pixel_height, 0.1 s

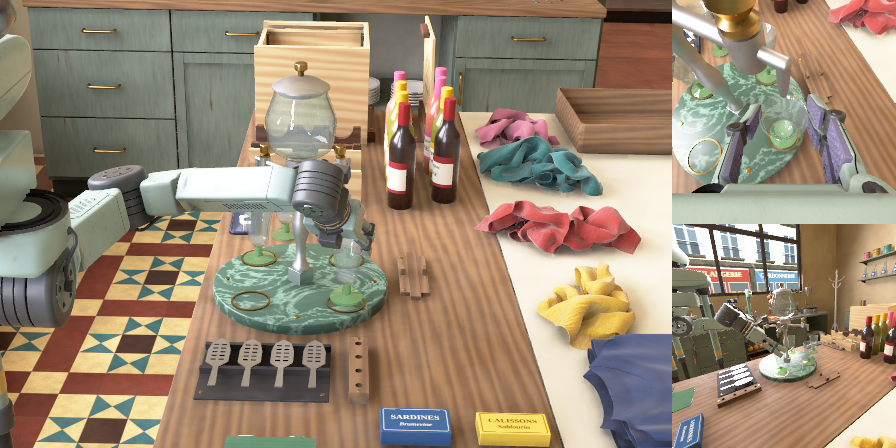R 32 713 1495, 20 67 71, 96 0 -27, 57. Base. Camera 858, 1 42 91, 100 -2 0

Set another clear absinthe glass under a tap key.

R347239143500500500496 B500500500
